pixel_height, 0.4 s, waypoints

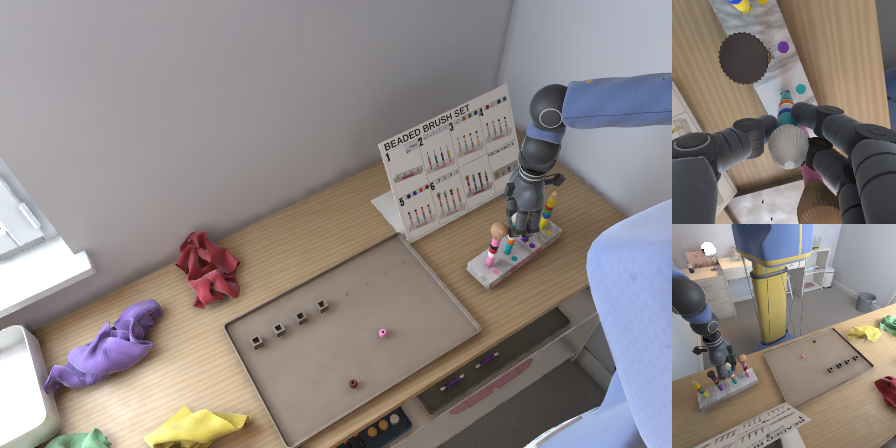R 374 1103 841, -1 100 0, 14 1 -99, 6, tips 0 -16 176, 15 15 178, -15 10 176. Base. Camera 1258, -5 79 61, 100 6 0

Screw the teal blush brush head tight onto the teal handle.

R514224156500477500509t500496499i500505500m500504500 B500500500
